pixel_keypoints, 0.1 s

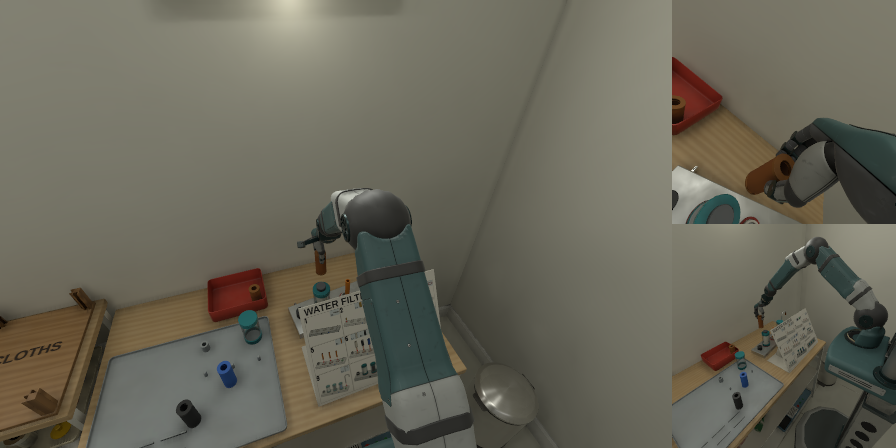R -53 104 997, 1 81 58, -25 -56 79, 30, tips 15 24 124, 21 69 125, 4 68 125. Base. Camera 940, 0 -78 -62

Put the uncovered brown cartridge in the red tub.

R459502509464550515461541502t501512498i499491497m500497499 B500500500
